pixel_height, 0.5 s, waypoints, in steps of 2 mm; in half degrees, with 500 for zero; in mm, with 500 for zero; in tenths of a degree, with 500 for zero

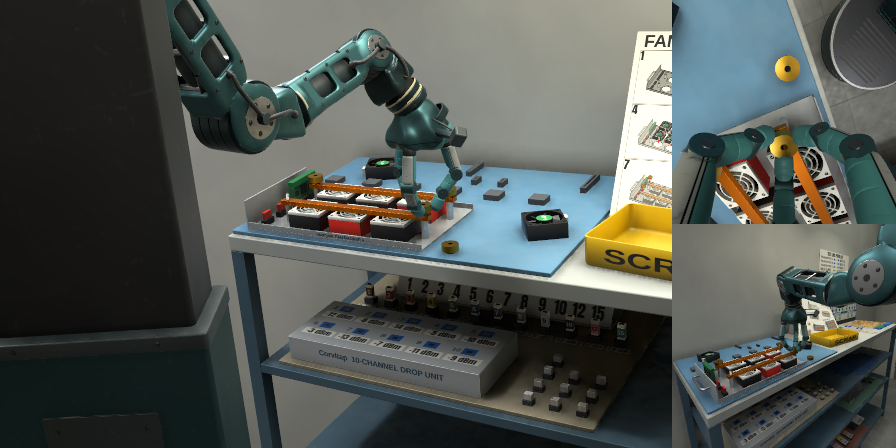R 81 494 1384, -1 100 -1, -100 -2 -7, 19, tips 0 -18 152, 15 9 152, -16 9 152. Base. Camera 1444, -4 35 94, 99 11 0

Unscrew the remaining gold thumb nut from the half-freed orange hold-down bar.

R422202475501443499485t500511495i486491492m513489492 B500500500
